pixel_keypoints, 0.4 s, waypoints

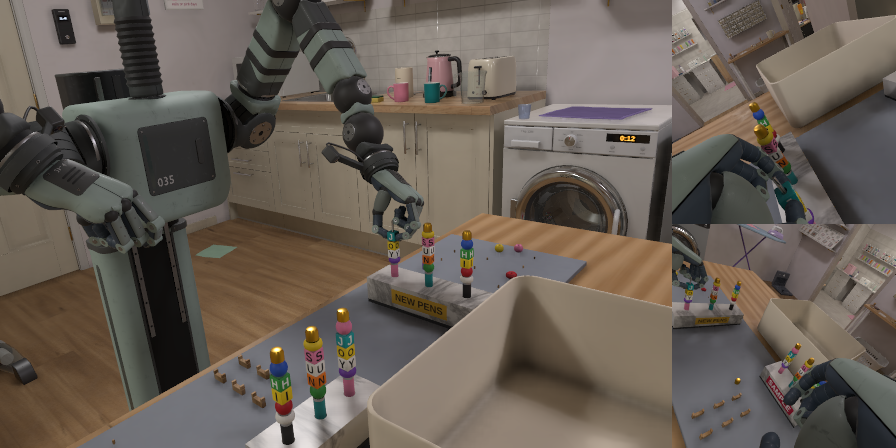R -223 26 569, 19 77 61, 95 2 -31, 18, tips 14 18 91, 14 61 91, 6 37 62, -8 34 55. L 91 27 819, -14 99 -2, -79 -10 60, 7, tips 14 -25 91, 15 -50 93, 6 -37 53, -9 -36 47. Base. Camera 410, -8 -94 -32

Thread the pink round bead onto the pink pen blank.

R245394500286532499311534501t500500500i500500500m500500500r500500500 L566412500547522503566526496t499505500i499492499m500500505r500500505 B500500500
